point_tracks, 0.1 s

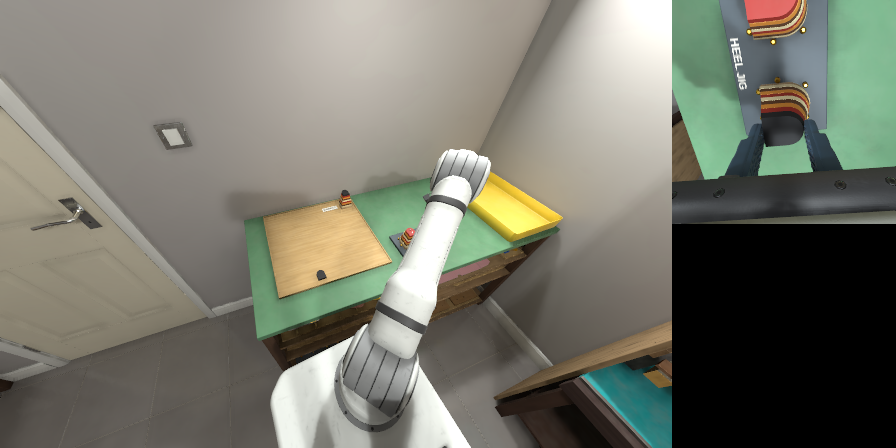R 426 -11 956, 1 70 71, -34 -67 66, 40. Base. Head -25 45. Camera 1578, 0 -71 -71
0: (444.4, 198.5, 0.871)
1: (439.4, 225.2, 0.936)
2: (430.4, 216.0, 0.976)
base: (0.000, 0.000, 0.000)
head: (-0.434, 0.785)

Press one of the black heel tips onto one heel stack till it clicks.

0: (444.2, 198.8, 0.872)
1: (438.5, 224.8, 0.940)
2: (430.9, 216.9, 0.974)
head: (-0.435, 0.785)
